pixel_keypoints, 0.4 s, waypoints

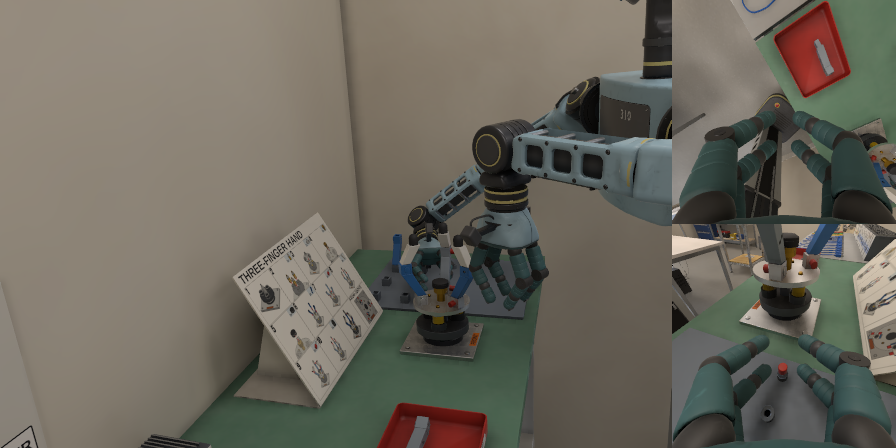R 244 145 1509, 1 69 -72, -100 5 4, 29, tips 19 -23 131, 19 23 131, -19 23 131, -19 -22 131. L 253 103 891, 10 95 30, -62 -17 76, 17, tips 19 17 131, 19 -16 131, -19 -16 131, -19 16 131. Base. Camera 674, -10 -95 -29

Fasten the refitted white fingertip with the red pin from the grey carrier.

R591541496605593497591595496t500504498i500493498m500493498r500507498 L668486500660598498678606502t500500500i500500499m500499500r500500500 B500500500
